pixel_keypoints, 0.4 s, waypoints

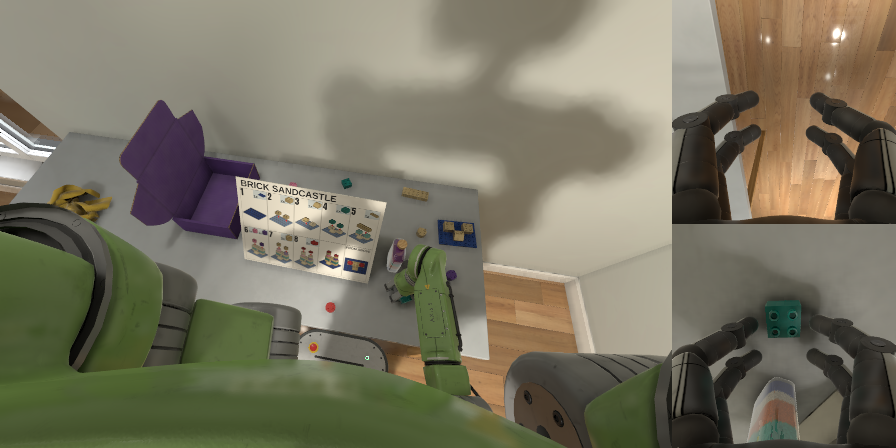R 210 207 855, 0 46 89, -94 29 -15, 46, tips 18 -31 147, 18 31 147, -18 31 147, -18 -31 146. L -496 274 602, 0 46 89, -17 88 -45, 46, tips 18 31 147, 18 -31 147, -18 -31 147, -18 31 147. Base. Camera 882, 0 -45 -89

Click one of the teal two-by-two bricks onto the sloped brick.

R574583504573594503557602505t500502500i500498500m500499500r500501500 L227679500266712497284659502t500500500i500500500m500500500r500500500 B500500500
